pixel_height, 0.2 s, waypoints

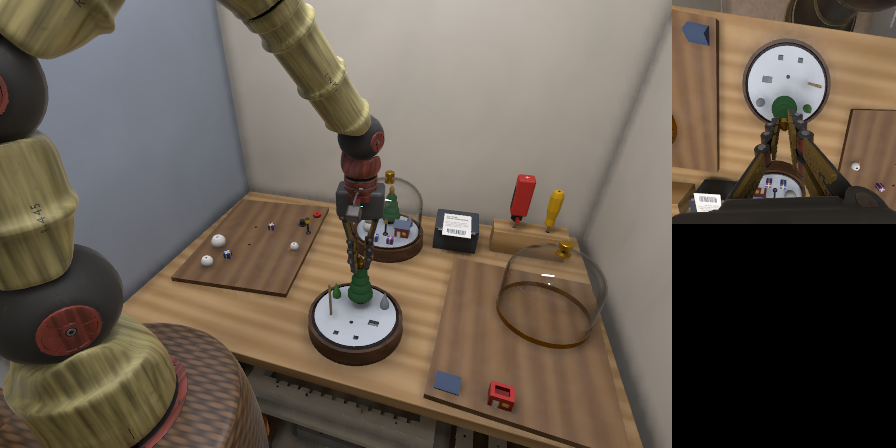R 36 508 643, 0 100 0, -99 0 17, 13. Base. Camera 668, -2 54 84, 100 3 0

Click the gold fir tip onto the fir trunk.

R360261159499500500492 B500500500
